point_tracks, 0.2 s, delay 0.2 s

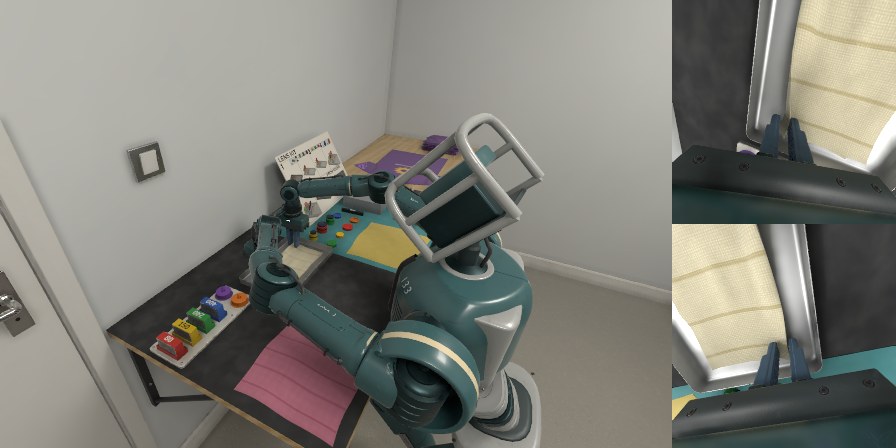R -154 69 1230, -2 86 51, -89 -25 39, 15. L -245 164 1064, -28 75 60, 84 49 -22, 13. Base. Camera 716, 2 -86 -51
0: (291.1, 213.1, 1.169)
1: (296.7, 243.3, 1.223)
2: (288.7, 240.6, 1.237)
10: (263.0, 248.4, 0.992)
11: (261.3, 278.0, 1.061)
12: (253.1, 272.6, 1.068)
base: (0.000, 0.000, 0.000)

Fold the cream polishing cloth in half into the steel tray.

0: (291.2, 213.1, 1.169)
1: (297.1, 243.4, 1.223)
2: (288.0, 240.4, 1.238)
10: (263.5, 248.9, 0.993)
11: (262.7, 279.1, 1.061)
12: (252.6, 272.4, 1.070)
